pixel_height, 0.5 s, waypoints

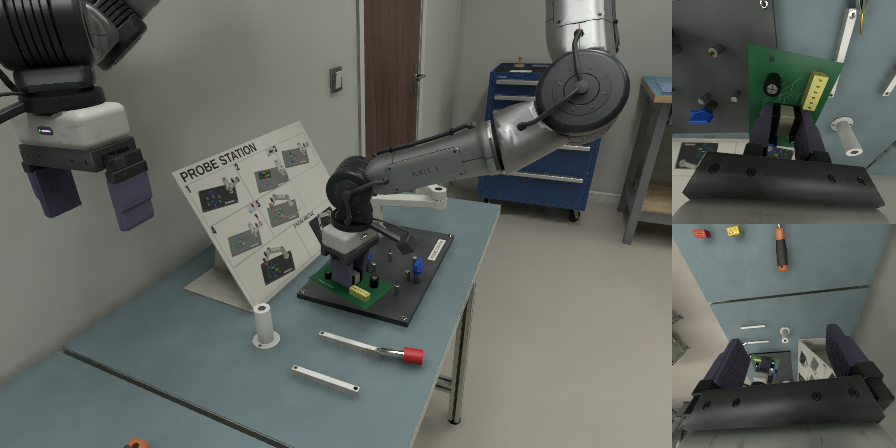R -256 177 421, 0 100 0, -93 0 37, 94. L 6 426 668, -6 100 7, -65 1 -76, 29. Base. Camera 523, -2 44 90, 100 4 0

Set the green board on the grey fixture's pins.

R096206345 L363255107498427496472 B500500500
